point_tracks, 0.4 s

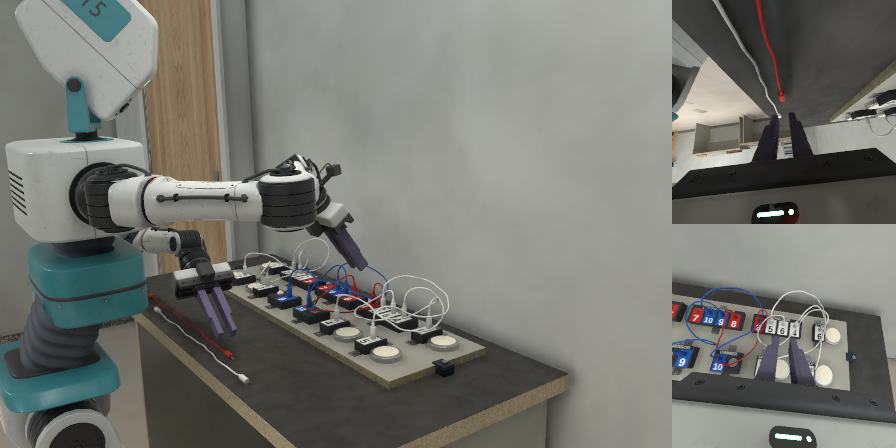R 47 84 1391, 51 72 48, 56 14 -81, 18. L -235 226 1344, 45 70 -55, 85 -14 52, 19. Base. Camera 554, -3 -98 -21
0: (328.2, 222.0, 1.334)
1: (351.1, 259.6, 1.406)
2: (361.5, 263.0, 1.375)
10: (205.2, 286.8, 1.410)
11: (232.8, 327.5, 1.354)
12: (215.8, 331.6, 1.334)
base: (0.000, 0.000, 0.000)

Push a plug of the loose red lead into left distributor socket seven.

0: (328.5, 222.2, 1.334)
1: (351.4, 259.9, 1.406)
2: (361.7, 263.3, 1.375)
10: (205.3, 290.3, 1.412)
11: (233.0, 331.1, 1.356)
12: (216.0, 335.2, 1.336)
